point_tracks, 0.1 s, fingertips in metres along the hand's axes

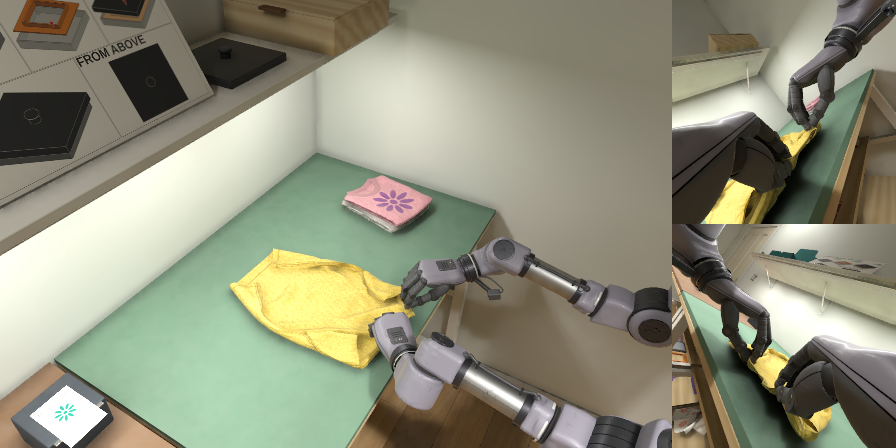R 174 184 1228, -55 71 44, -82 -36 -45, 0, tips 16 47 121, 21 57 125, 5 56 124, -11 52 122, -29 54 110. L 121 243 1172, -13 29 95, 17 95 -27, 0, tips 17 -49 120, 21 -59 126, 5 -55 125, -11 -52 122, -29 -53 109. Base. Camera 938, 1 -79 -61
0: (444.3, 268.0, 1.176)
1: (414.0, 304.4, 1.233)
2: (407.4, 301.8, 1.224)
3 thumb: (0.016, 0.047, 0.121)
4 index: (0.021, 0.057, 0.125)
5 middle: (0.005, 0.056, 0.124)
6 ring: (-0.011, 0.052, 0.122)
7 little: (-0.029, 0.054, 0.110)
10: (404.4, 327.7, 1.058)
11: (391.3, 338.2, 1.169)
12: (389.5, 329.0, 1.174)
13 thumb: (0.017, -0.049, 0.120)
14 index: (0.021, -0.059, 0.126)
15 middle: (0.005, -0.055, 0.125)
16 ring: (-0.011, -0.052, 0.122)
17 little: (-0.029, -0.053, 0.109)
base: (0.000, 0.000, 0.000)

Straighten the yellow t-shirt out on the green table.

0: (447.6, 271.0, 1.176)
1: (416.7, 307.4, 1.232)
2: (410.3, 304.8, 1.223)
3 thumb: (0.019, 0.065, 0.111)
4 index: (0.020, 0.042, 0.119)
5 middle: (0.005, 0.050, 0.122)
6 ring: (-0.011, 0.053, 0.122)
7 little: (-0.030, 0.054, 0.110)
10: (407.4, 330.5, 1.053)
11: (394.7, 340.3, 1.164)
12: (393.1, 331.0, 1.169)
13 thumb: (0.019, -0.065, 0.112)
14 index: (0.020, -0.043, 0.119)
15 middle: (0.005, -0.049, 0.121)
